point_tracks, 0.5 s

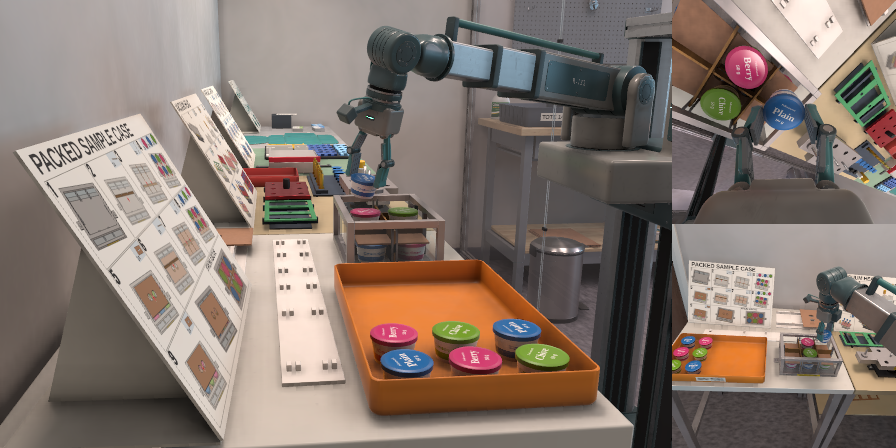R 56 -91 1164, -19 91 38, -75 -38 54, 53. Camera 328, 0 -97 -24
0: (379.2, 110.1, 1.119)
1: (380.9, 180.4, 1.145)
2: (350.2, 167.0, 1.184)

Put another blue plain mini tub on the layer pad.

0: (377.4, 134.3, 1.132)
1: (378.4, 202.9, 1.159)
2: (349.6, 189.7, 1.196)
